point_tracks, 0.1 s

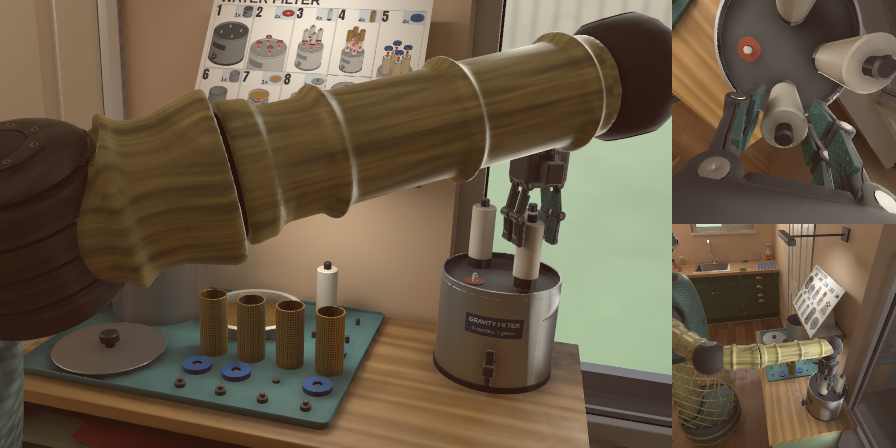R 329 14 1182, -3 95 30, 95 -6 31, 52. Base. Camera 631, 3 -95 -30
0: (538.1, 161.5, 1.146)
1: (510.8, 232.4, 1.171)
2: (547.8, 229.7, 1.193)
base: (0.000, 0.000, 0.000)

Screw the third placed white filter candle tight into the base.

0: (538.2, 161.9, 1.146)
1: (516.4, 235.2, 1.160)
2: (542.1, 227.9, 1.204)
